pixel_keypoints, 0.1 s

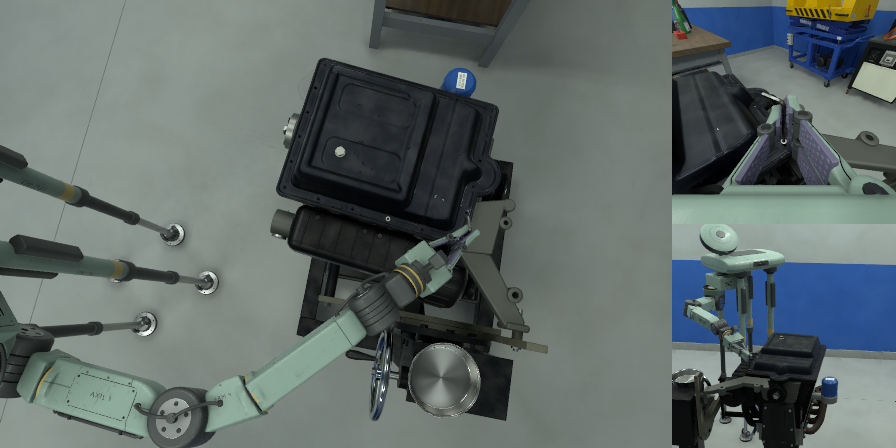R 252 22 876, 76 -51 41, 60 79 -14, 4. Camera 1885, 0 -17 -99

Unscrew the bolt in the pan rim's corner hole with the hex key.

R588572501623510502630521503
